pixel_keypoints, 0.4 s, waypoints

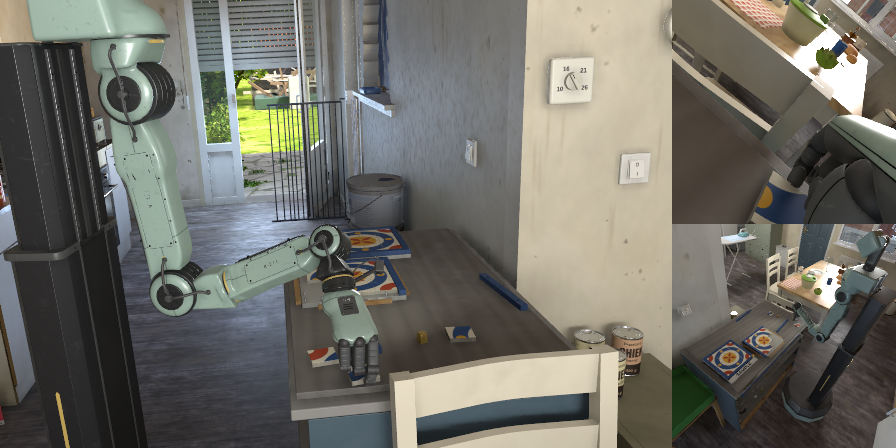R 50 290 1161, 5 96 26, 24 24 -94, 30, tips 22 22 132, 21 91 134, 8 52 82, -14 49 74. Base. Camera 617, -5 -96 -27

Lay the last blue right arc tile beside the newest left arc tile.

R522625498521704493527718505t499506499i501493498m500500495r500502495 B500500500
